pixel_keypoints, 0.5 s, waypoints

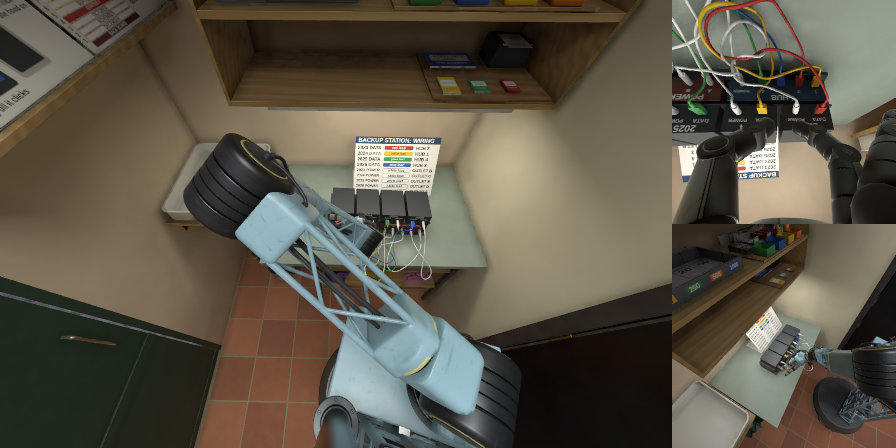R 81 0 1005, -5 -17 98, -100 -6 -6, 22, tips 0 -24 176, 30 124 157, 0 22 178, -30 125 157. Base. Camera 999, 0 -55 -83

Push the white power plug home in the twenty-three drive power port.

R513506539515499533508498536t500501500i500499501m500500500 B500500500
